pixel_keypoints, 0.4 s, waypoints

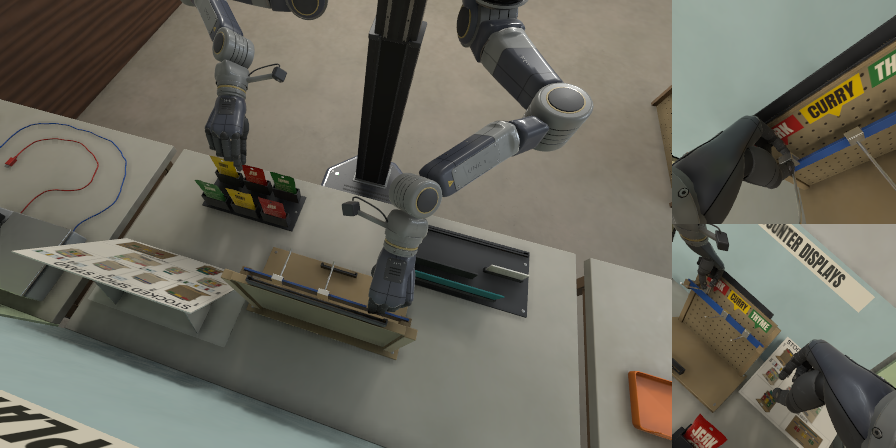R -217 -140 712, -3 78 63, -5 63 -78, 5, tips 15 32 125, 16 61 125, 6 44 75, -10 40 66, -21 39 60. L 76 158 629, -8 59 80, 22 -78 59, 0, tips 15 -37 124, 17 -58 125, 7 -45 62, -10 -43 56, -22 -42 51. Base. Camera 874, 0 -44 -90

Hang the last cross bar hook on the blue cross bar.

R395328500406404496404410504t500500500i500500500m500500500r500500500l500500500 L549578500538611501536624502t502484494i502516493m500500500r500500500l501501500 B500501500
